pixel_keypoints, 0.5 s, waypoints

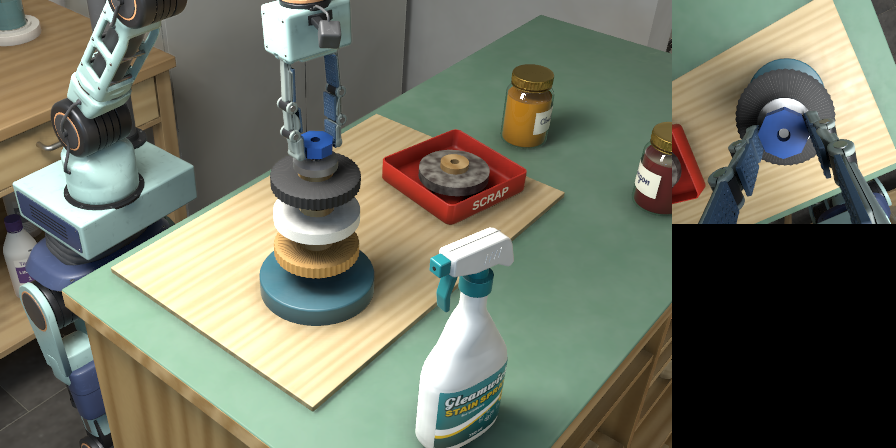R -28 -116 1117, 5 84 54, -81 35 -48, 46. Base. Camera 842, 0 -80 -59

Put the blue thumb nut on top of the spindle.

R473241500500372481456368520 B500500500
